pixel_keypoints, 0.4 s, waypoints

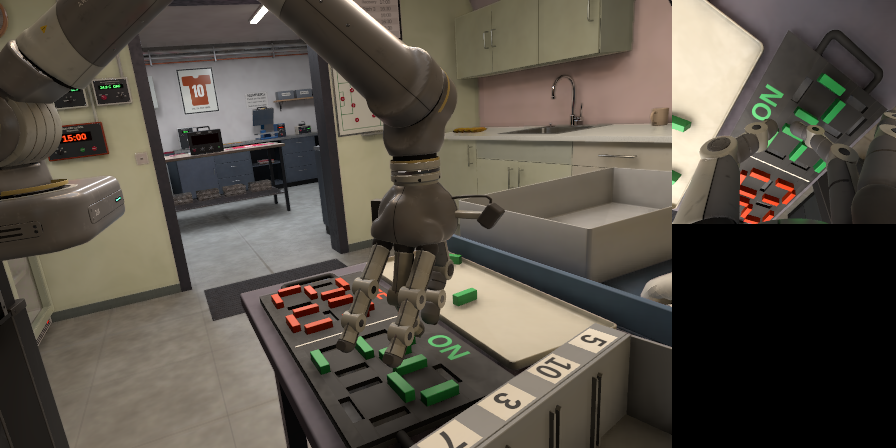R 114 119 569, 9 97 21, -62 22 -75, 16, tips 0 -21 176, 30 124 158, 0 18 178, -30 125 157. Camera 337, -11 -96 -24

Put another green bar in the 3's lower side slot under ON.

R598480606602595601603608601t500500500i500501500m500499500r500500501
